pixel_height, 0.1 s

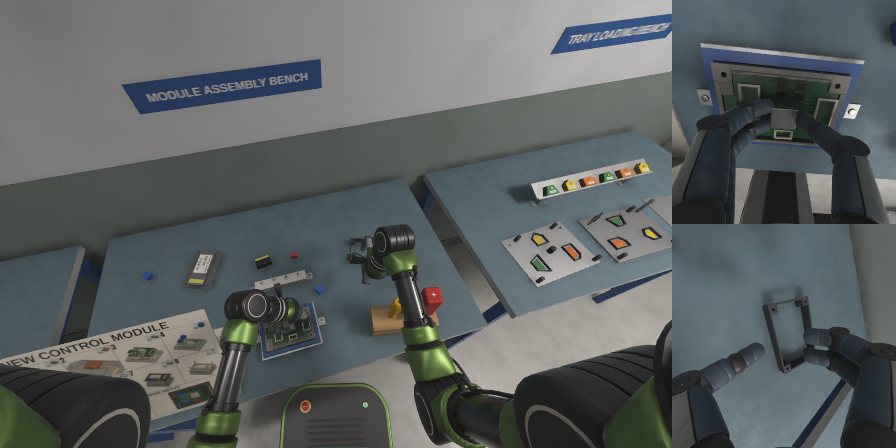R 91 778 419, -17 80 58, 14 -56 82, 38, tips 0 -28 129, 12 27 131, -12 27 131. L -136 838 226, -2 100 1, 96 2 27, 22, tips 0 20 145, 12 -20 146, -12 -20 146. Base. Camera 884, 0 82 58, 100 0 0

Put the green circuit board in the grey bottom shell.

R364256106500500500499t500500500i500500500m500500500 L289324049500500500485t500486495i500513496m500514495 B500500500
